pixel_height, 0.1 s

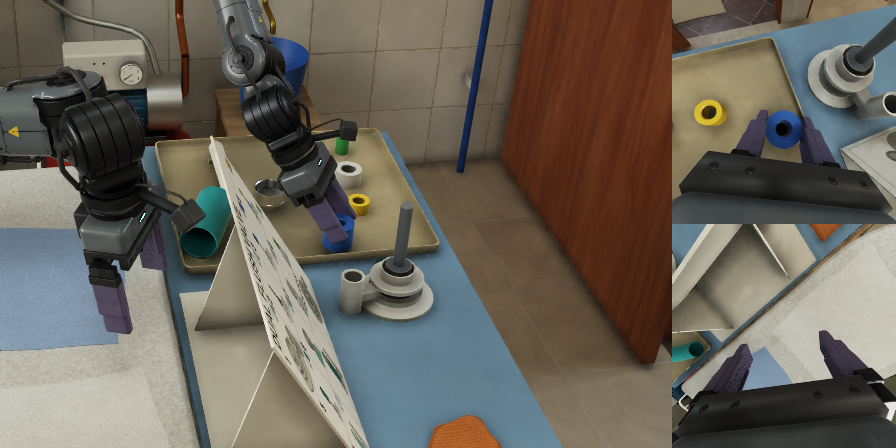R -159 789 969, 13 99 7, -24 10 -97, 94. L 87 984 1398, 56 82 -14, -25 0 -97, 46. Base. Camera 1030, 5 58 82, 100 -8 0

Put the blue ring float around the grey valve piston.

R135289240 L342210070500500500490 B500500500
